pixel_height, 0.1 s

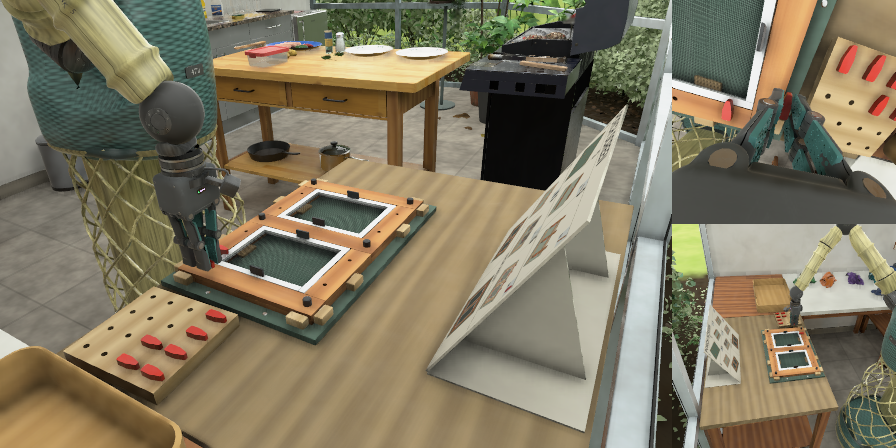R -240 413 680, -1 100 -1, -49 -1 -87, 13. Base. Camera 493, -3 48 88, 100 5 0

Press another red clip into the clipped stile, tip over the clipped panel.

R214237080501501500487 B500500500
